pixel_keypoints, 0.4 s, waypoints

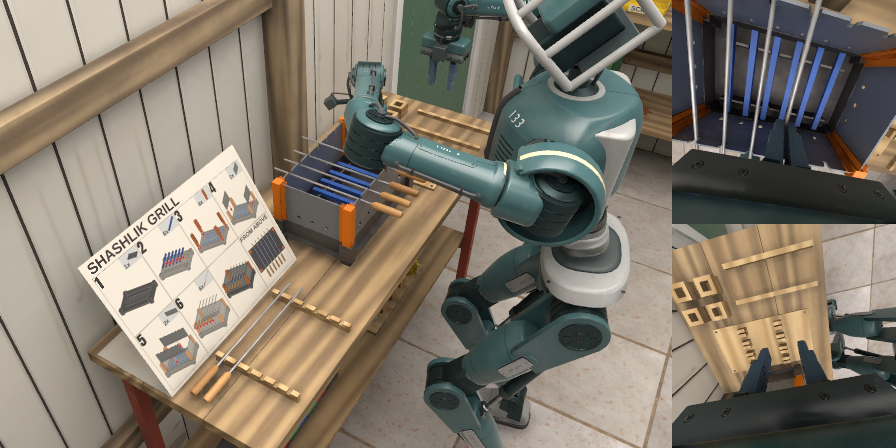R 267 -361 1644, 0 75 66, 86 34 -38, 38. L 67 -151 1490, -1 75 66, 50 -57 65, 4. Base. Camera 1041, 0 -75 -67

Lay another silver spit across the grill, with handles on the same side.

R609221500 L530342506529405504527411508
